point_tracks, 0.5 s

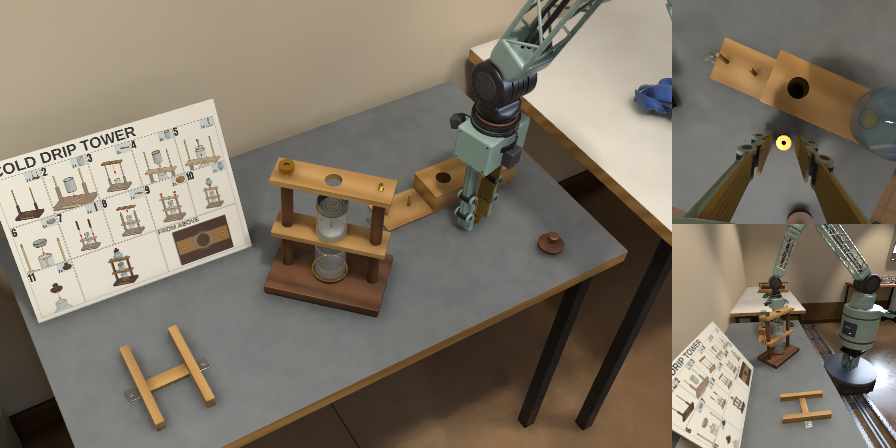R 283 -26 1727, -3 67 74, 71 -51 49, 45. Base. Camera 1275, 3 -67 -74
0: (483.4, 167.7, 1.638)
1: (464.0, 218.5, 1.711)
2: (484.1, 202.4, 1.743)
base: (0.000, 0.000, 0.000)

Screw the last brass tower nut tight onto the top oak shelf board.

0: (483.4, 167.7, 1.638)
1: (471.0, 212.8, 1.722)
2: (477.2, 207.8, 1.732)
